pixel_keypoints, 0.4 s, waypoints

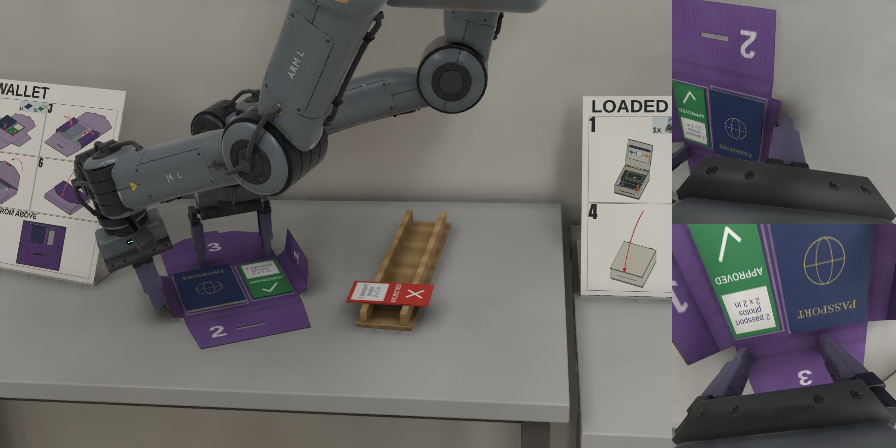R -161 44 1764, 6 91 42, -96 17 -23, 94. L -258 104 1616, 27 85 46, -92 36 -13, 0. Base. Camera 1585, -6 -91 -42

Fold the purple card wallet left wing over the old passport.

R391440501436536501362554501 L306495502327605502343595502 B500500500
